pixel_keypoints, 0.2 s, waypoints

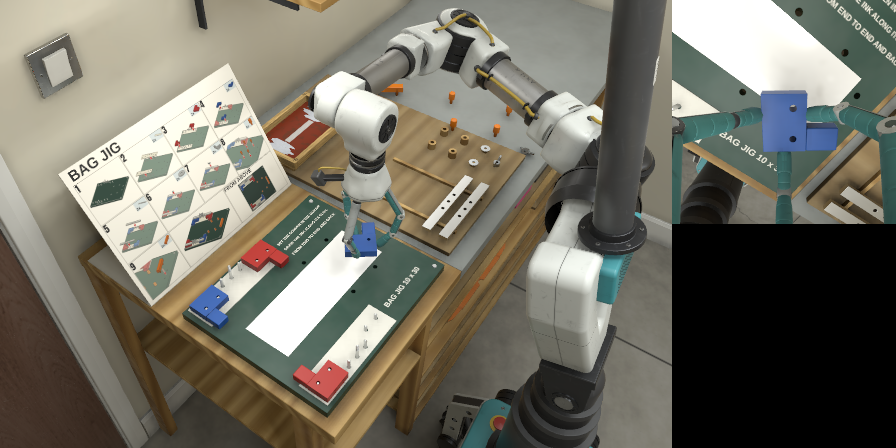R 53 35 1204, 1 68 74, 48 -65 59, 45, tips 0 -29 199, 26 15 199, -24 14 198. Base. Camera 1004, -1 -68 -73

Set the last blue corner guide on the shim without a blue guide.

R533496463531579467532547464t500509498i487491496m511493497 B500500500
